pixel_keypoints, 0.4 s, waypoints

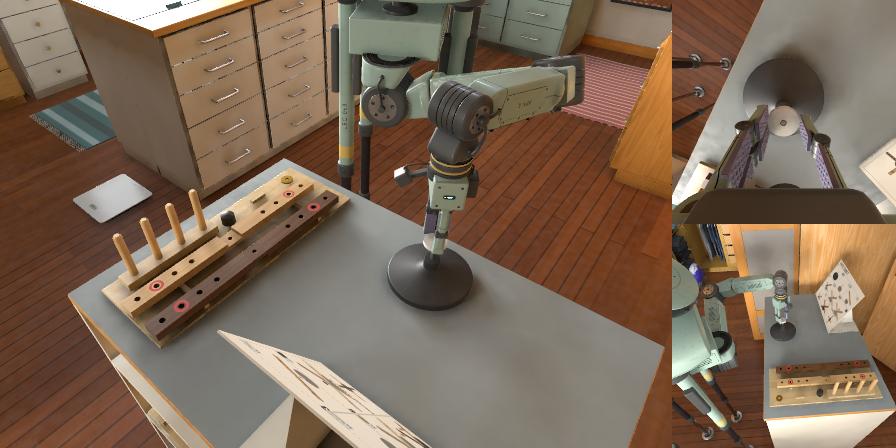R 182 20 818, 2 74 67, -11 67 -73, 39. Base. Camera 685, -2 -74 -67

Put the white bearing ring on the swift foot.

R608443510598508505600537513 B500500500
